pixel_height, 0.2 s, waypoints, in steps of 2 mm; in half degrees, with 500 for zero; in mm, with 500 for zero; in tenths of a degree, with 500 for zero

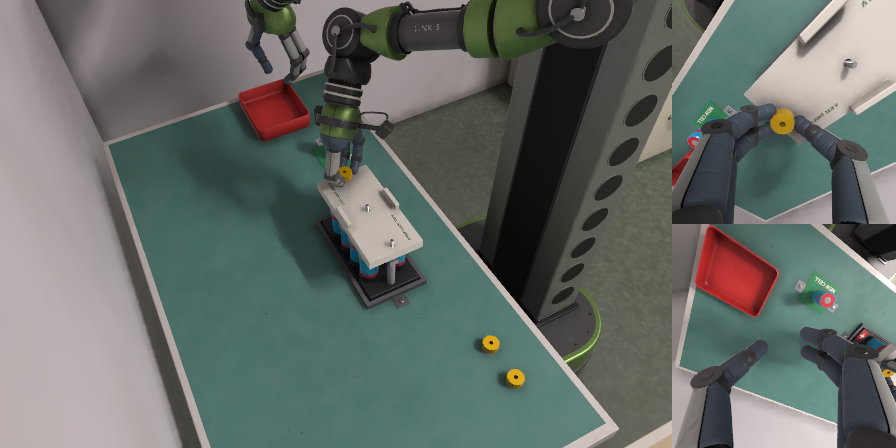R -144 653 932, 0 100 0, 87 0 -49, 35, tips 0 -26 145, 12 26 146, -12 26 146. L -29 725 727, 0 100 2, -38 1 -92, 17, tips 0 17 145, 12 -17 146, -12 -16 146. Base. Camera 1557, -4 76 64, 100 6 0

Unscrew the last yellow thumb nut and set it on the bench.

R278069452499501500501t500500500i500500500m500500500 L343171416499417499486t500490496i500508498m500506498 B500500500
